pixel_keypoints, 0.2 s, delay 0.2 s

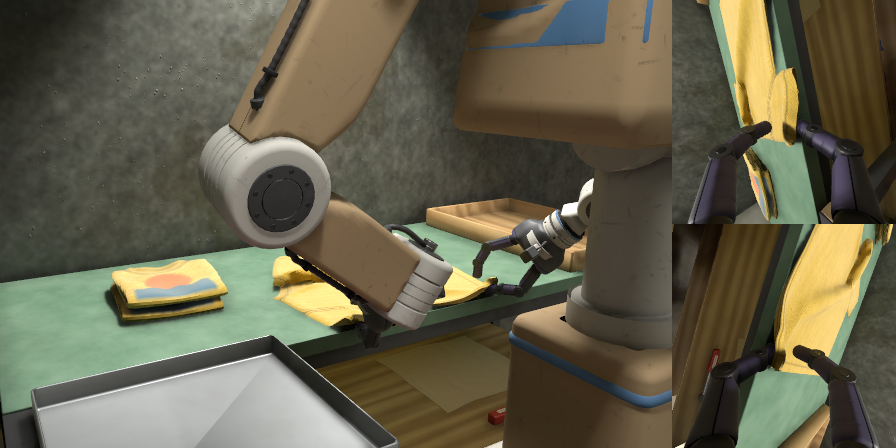R 262 99 1056, -60 56 57, -55 -81 21, 16, tips 0 -15 146, 0 18 146. L 36 134 907, -18 35 92, 11 94 -33, 27, tips 0 21 146, 0 -22 147. Base. Camera 1175, 1 -97 -24

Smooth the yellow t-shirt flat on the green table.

R706532498655595499647579497t500508500i500493500 L543611497525652500523624494t500490500i500509500
